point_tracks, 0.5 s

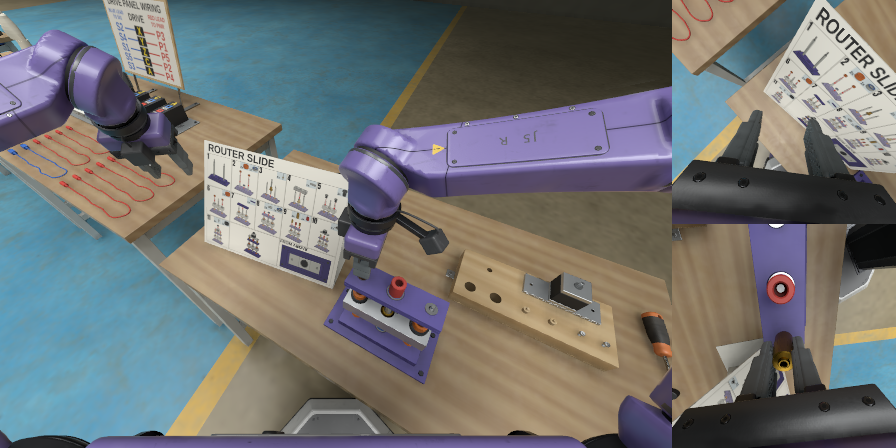R 50 70 450, 0 64 77, -38 71 -59, 22. L -331 -112 516, -6 35 94, 98 -13 12, 51. Base. Head 0 50. Camera 638, 0 -64 -77
0: (371.0, 218.1, 0.358)
1: (367.4, 253.8, 0.463)
2: (359.9, 272.9, 0.438)
10: (129.5, 125.2, 0.404)
11: (188.9, 165.3, 0.520)
12: (151.8, 169.1, 0.512)
base: (0.000, 0.000, 0.000)
head: (-0.001, 0.872)

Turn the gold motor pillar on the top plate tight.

0: (371.6, 218.0, 0.359)
1: (369.3, 250.6, 0.467)
2: (358.8, 276.5, 0.434)
10: (129.5, 125.2, 0.403)
11: (188.9, 165.3, 0.520)
12: (151.8, 169.1, 0.512)
